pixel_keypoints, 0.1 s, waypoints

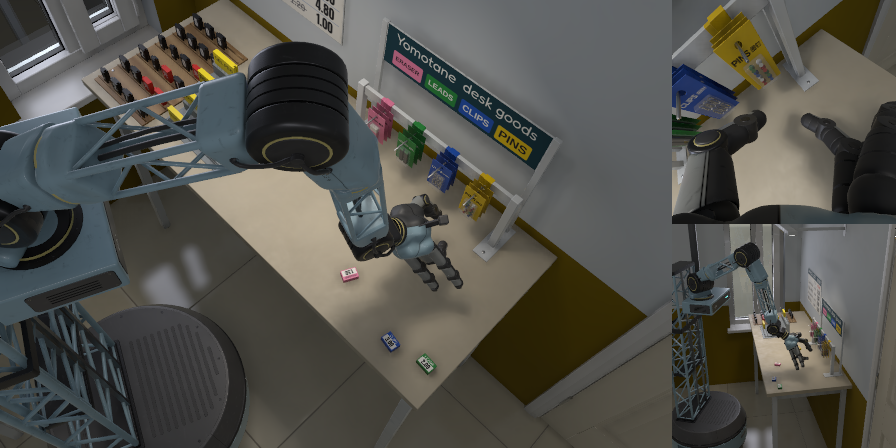R 227 14 1306, 62 -1 79, 16 98 -12, 47, tips 0 -36 176, 30 123 159, 0 34 178, -30 120 161. Base. Camera 2087, 4 -50 -86

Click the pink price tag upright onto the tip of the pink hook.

R567505493590490499588539500t500500500i500503497m500500500r500504496 B500500500
